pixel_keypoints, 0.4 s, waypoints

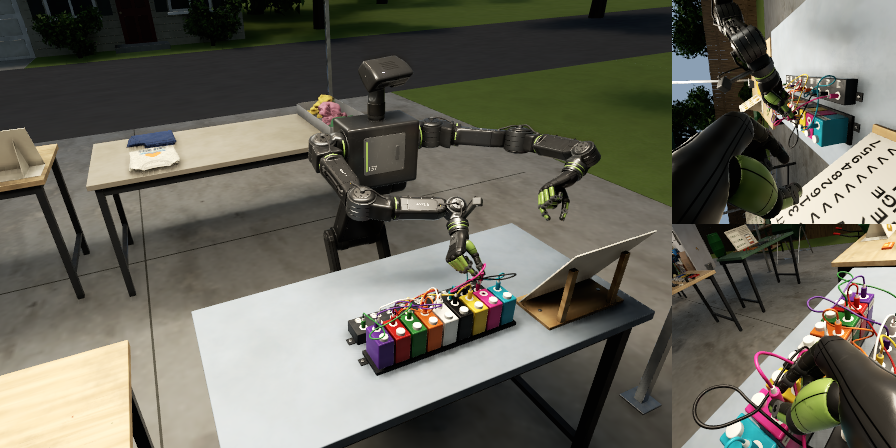R 412 142 1299, 56 80 -19, -72 36 -59, 0, tips 15 36 124, 16 58 126, 6 45 64, -10 42 57, -22 42 52. L 655 -23 1349, -4 96 -28, 100 1 -10, 13, tips 15 -27 124, 15 -67 125, 6 -44 74, -10 -40 66, -21 -39 59. Base. Camera 935, -4 -87 -49

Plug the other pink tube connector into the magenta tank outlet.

R620534502646583500644585504t501515495i502486495m500500499r500500500l500500499 L712432500724487500708487500t500501500i500500500m500500500r500500500l501500500 B500500500
